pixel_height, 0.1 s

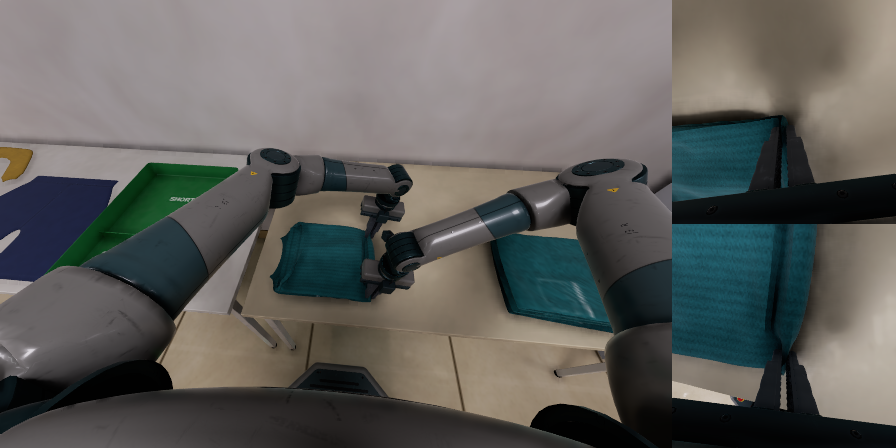R 104 691 267, -18 98 2, 98 18 -9, 8. L 120 688 488, -17 98 1, 98 17 -9, 8. Base. Head 5 52. Camera 712, 0 79 61, 100 0 0

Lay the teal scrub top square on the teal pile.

R369291033499500498499 L368231033500500499497 B500500500
